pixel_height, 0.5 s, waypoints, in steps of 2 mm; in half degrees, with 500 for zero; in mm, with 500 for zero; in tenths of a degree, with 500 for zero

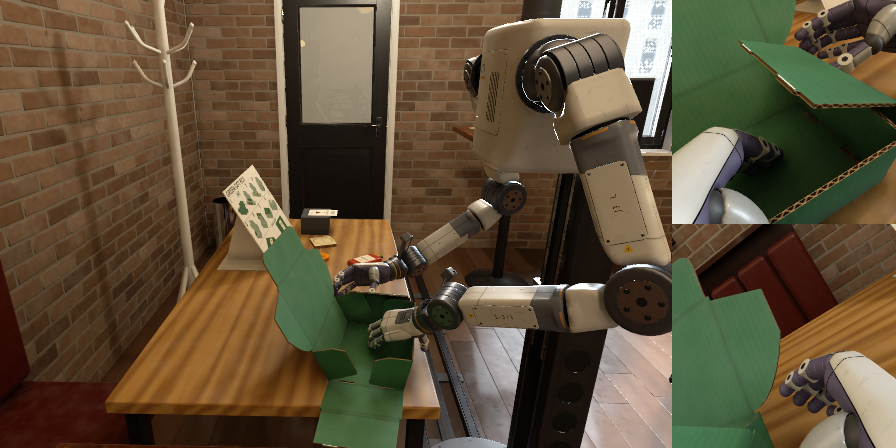R 41 542 1031, -42 27 -87, -91 -12 40, 76, tips 15 1 124, 21 92 126, 4 92 125, -13 93 122, -27 90 109. L 149 593 879, 11 91 40, 93 5 -36, 96, tips 15 8 123, 21 -106 124, 4 -107 125, -12 -107 122, -29 -104 102. Base. Camera 1413, 0 33 95, 100 0 0

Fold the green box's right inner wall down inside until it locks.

R342295430487465483501t501500500i500500500m500500500r500500500l499504498 L404351397497501485499t500500500i500500500m500500500r491527505l500500500 B500500500
